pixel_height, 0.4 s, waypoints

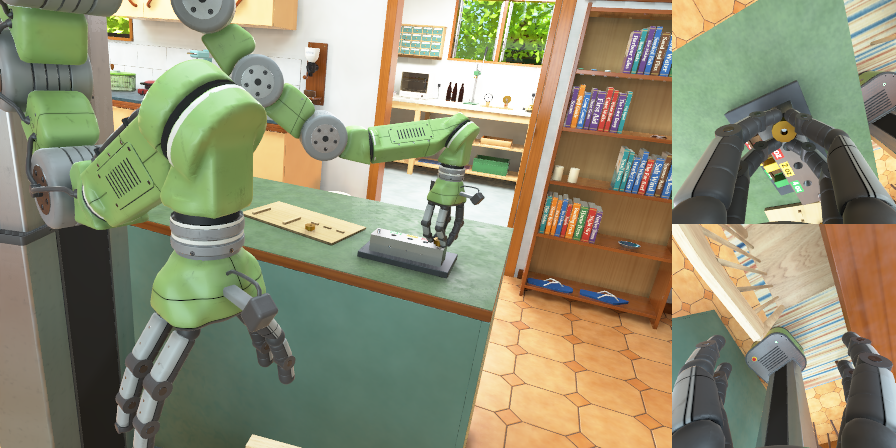R -92 308 369, 2 100 -1, -73 1 -69, 126, tips 18 -74 147, 18 74 147, -18 74 147, -18 -74 147. L 284 390 1064, 0 100 0, -76 0 -65, 2, tips 19 8 148, 18 -10 147, -18 -9 148, -18 11 147. Base. Camera 474, 3 33 94, 100 -8 0

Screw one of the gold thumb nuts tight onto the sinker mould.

R212391166 L439238083500502500498t499488493i500516492m500518490r500482492 B500500500
